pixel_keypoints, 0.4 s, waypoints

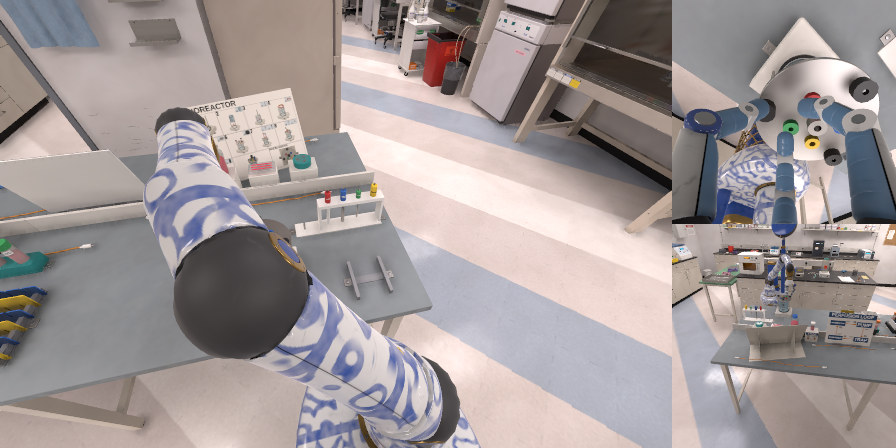R -235 28 594, 0 67 74, 92 -30 27, 33, tips 0 -25 147, 21 11 146, -21 14 147. Base. Head -12 48. Camera 690, 0 -67 -74

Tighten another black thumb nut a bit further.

R384449522392522499409497536t500500500i500501500m500500500
